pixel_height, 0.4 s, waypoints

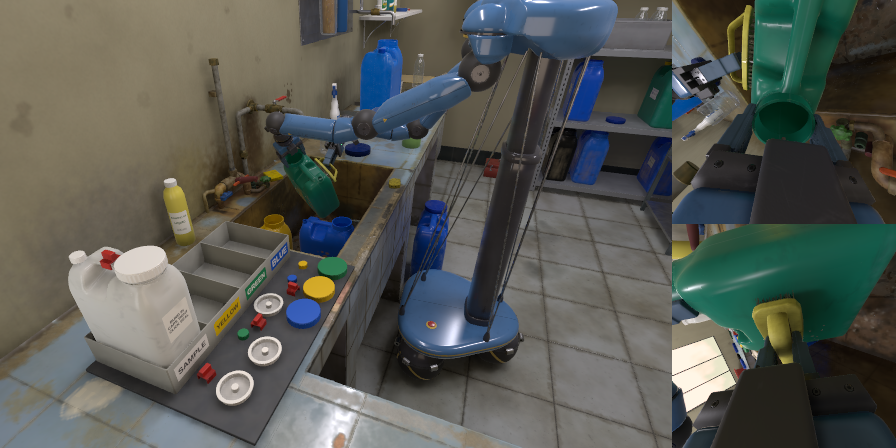R -44 644 1507, -37 59 -72, 20 80 56, 24. L -175 574 1414, 17 81 56, -78 46 -43, 76. Base. Camera 1039, -1 53 85, 100 1 0

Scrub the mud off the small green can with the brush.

R325162404500500500490 L294156467502501497489 B500500500
